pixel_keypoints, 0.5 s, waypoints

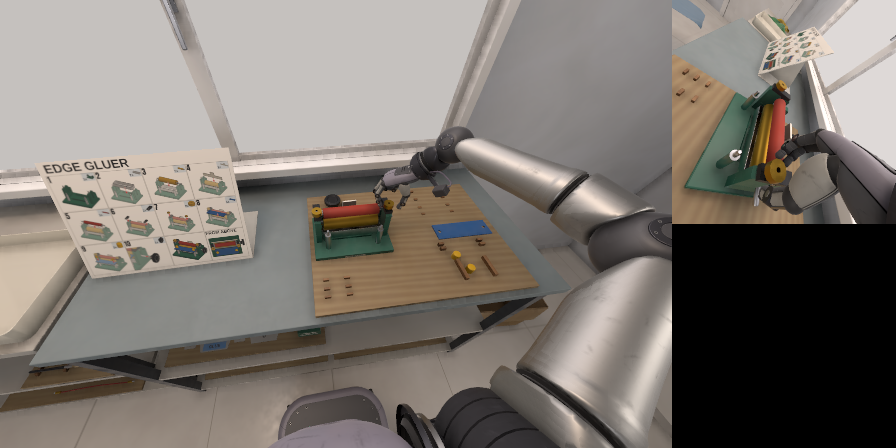R 143 -55 592, 2 67 74, -93 -26 25, 35, tips 13 15 104, 20 63 105, 5 63 105, -8 34 55. Base. Head -8 49. Camera 1331, 0 -66 -75

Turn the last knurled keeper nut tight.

R561410498556461529547474470t500507499i500497500m500497500r500500500 B500500500
